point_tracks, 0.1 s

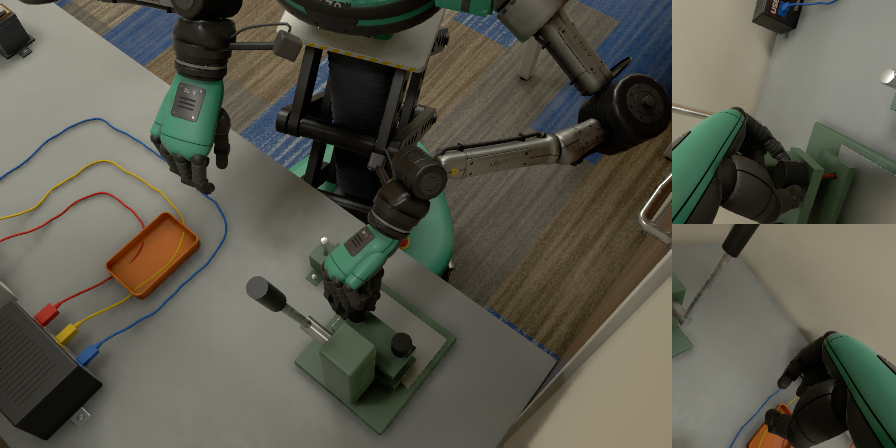R -155 -65 820, 4 49 87, -35 82 -45, 13, tips 15 27 124, 15 66 125, 6 43 75, -10 40 67, -21 39 60. L 29 118 913, 13 83 54, 93 -29 21, 12, tips 14 -28 124, 15 -65 125, 7 -44 64, -9 -41 57, -21 -41 52. Base. Camera 958, -4 -49 -87
0: (191.5, 112.6, 0.716)
1: (219.1, 162.5, 0.827)
2: (207.9, 182.7, 0.813)
3: (0.015, 0.027, 0.124)
4: (0.015, 0.066, 0.125)
5: (0.006, 0.043, 0.075)
6: (-0.010, 0.040, 0.067)
7: (-0.021, 0.039, 0.060)
10: (344.8, 237.1, 0.848)
11: (365.6, 302.3, 0.916)
12: (344.9, 309.4, 0.910)
13: (0.014, -0.028, 0.124)
14: (0.015, -0.065, 0.125)
15: (0.007, -0.044, 0.064)
16: (-0.009, -0.041, 0.057)
17: (-0.021, -0.041, 0.052)
base: (0.000, 0.000, 0.000)

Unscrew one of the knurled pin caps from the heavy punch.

0: (191.3, 112.3, 0.715)
1: (218.9, 162.4, 0.827)
2: (207.7, 182.7, 0.812)
10: (325.9, 245.7, 0.842)
11: (359.2, 301.9, 0.916)
12: (350.2, 311.5, 0.907)
13: (0.019, -0.041, 0.121)
14: (0.017, -0.051, 0.121)
15: (0.007, -0.044, 0.063)
16: (-0.010, -0.042, 0.057)
17: (-0.021, -0.042, 0.051)
